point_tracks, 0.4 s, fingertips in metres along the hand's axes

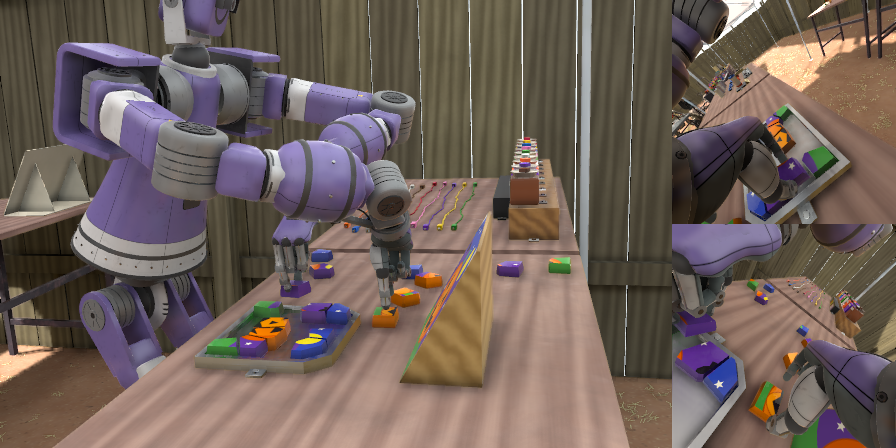R 88 119 1204, 6 98 19, 18 -20 96, 36, tips 14 11 124, 15 82 126, 7 44 74, -10 40 66. L -76 99 1245, 5 98 20, 36 -21 91, 16, tips 15 -25 124, 15 -67 125, 6 -45 62, -10 -43 56. Base. Camera 1252, -6 -98 -20
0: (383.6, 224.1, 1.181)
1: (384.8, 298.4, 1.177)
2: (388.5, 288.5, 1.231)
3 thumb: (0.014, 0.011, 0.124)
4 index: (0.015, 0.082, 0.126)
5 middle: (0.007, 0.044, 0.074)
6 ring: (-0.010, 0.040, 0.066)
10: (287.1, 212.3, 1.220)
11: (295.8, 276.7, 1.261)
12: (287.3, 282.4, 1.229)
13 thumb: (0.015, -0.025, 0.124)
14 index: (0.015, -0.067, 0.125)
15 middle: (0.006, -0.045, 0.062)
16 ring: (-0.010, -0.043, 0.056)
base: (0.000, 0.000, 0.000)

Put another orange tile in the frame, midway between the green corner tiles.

0: (384.0, 228.6, 1.184)
1: (385.3, 302.8, 1.180)
2: (389.3, 292.7, 1.234)
3 thumb: (0.015, 0.011, 0.124)
4 index: (0.015, 0.081, 0.126)
10: (286.3, 218.7, 1.217)
11: (293.2, 284.3, 1.251)
12: (288.4, 287.6, 1.232)
13 thumb: (0.015, -0.035, 0.122)
14 index: (0.016, -0.057, 0.123)
